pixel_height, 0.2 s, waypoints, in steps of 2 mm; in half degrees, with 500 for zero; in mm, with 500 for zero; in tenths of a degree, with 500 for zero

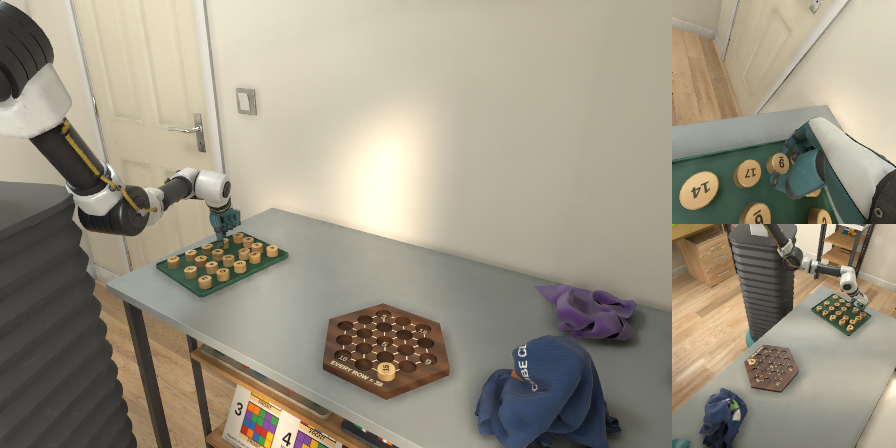R -335 550 1163, 0 100 0, -8 0 100, 17, tips 15 24 125, 15 68 126, 7 44 74, -10 40 66, -21 39 59. Base. Camera 1359, 0 40 92, 100 1 0

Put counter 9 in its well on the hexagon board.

R221238405500500500484t501509498i501490497m500500497r500500497l500500498 B501500500
